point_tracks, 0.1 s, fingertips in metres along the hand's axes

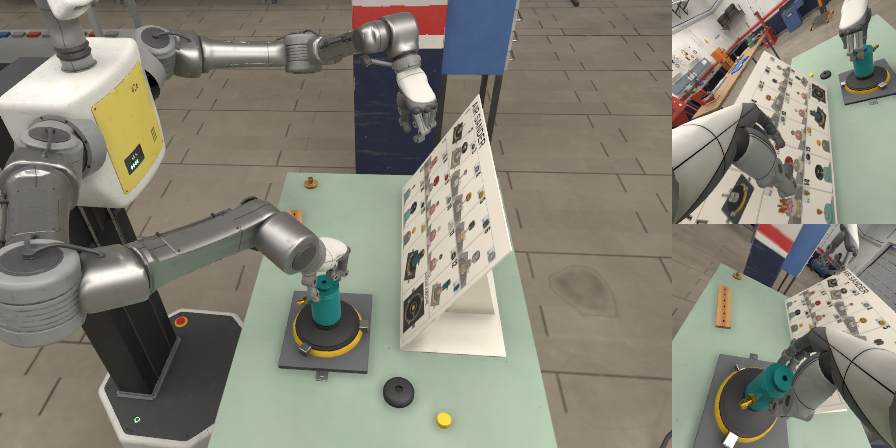R -22 119 1018, 3 76 65, 54 -56 63, 50, tips 13 17 134, 26 84 135, 7 84 135, -11 45 62. L 177 -206 1213, 4 75 66, -42 -59 69, 15, tips 16 -29 122, 18 -72 124, 7 -47 80, -11 -44 71. Base. Camera 910, -4 -75 -66
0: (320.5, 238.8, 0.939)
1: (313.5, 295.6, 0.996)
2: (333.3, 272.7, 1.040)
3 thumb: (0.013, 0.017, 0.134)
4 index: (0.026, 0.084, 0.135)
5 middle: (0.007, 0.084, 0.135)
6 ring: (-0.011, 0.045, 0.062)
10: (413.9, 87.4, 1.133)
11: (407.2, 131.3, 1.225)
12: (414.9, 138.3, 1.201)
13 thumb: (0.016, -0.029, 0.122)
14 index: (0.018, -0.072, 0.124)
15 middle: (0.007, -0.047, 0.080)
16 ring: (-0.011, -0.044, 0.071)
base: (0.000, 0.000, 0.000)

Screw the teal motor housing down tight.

0: (320.6, 238.9, 0.941)
1: (312.6, 290.5, 1.008)
2: (335.3, 277.0, 1.032)
3 thumb: (0.014, 0.035, 0.131)
4 index: (0.025, 0.075, 0.134)
5 middle: (0.007, 0.075, 0.133)
6 ring: (-0.011, 0.045, 0.061)
10: (414.4, 87.7, 1.133)
11: (407.6, 131.6, 1.225)
12: (415.3, 138.5, 1.201)
